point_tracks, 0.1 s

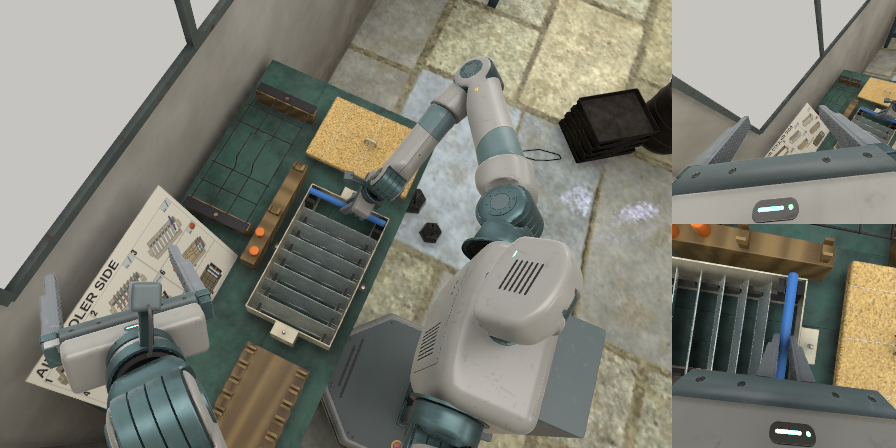R 33 -50 1507, -38 20 91, 42 -83 36, 17. L -264 58 615, -48 -41 78, 88 -23 42, 128. Base. Camera 1460, 7 -36 -93
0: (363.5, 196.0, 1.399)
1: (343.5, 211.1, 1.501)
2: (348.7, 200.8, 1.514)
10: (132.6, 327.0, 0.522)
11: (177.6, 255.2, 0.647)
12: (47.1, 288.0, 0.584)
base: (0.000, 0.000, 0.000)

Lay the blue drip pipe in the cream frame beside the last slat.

0: (362.6, 198.4, 1.410)
1: (344.1, 210.7, 1.516)
2: (347.0, 205.1, 1.523)
10: (132.4, 327.0, 0.522)
11: (177.5, 255.0, 0.647)
12: (47.0, 287.9, 0.584)
